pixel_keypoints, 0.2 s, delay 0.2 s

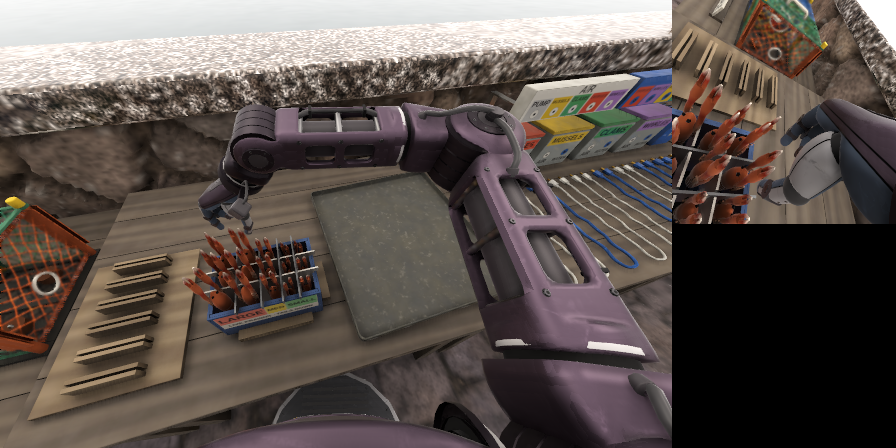R -191 6 417, 0 64 77, -98 -13 12, 28, tips 13 12 104, 12 67 106, 5 37 62, -8 34 56, -18 33 50. Base. Head -1 50. Camera 522, 0 -64 -77

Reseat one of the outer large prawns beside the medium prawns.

R374441547414516536389511537t500499500i500500500m500500500r500500499l500500500 B500500500
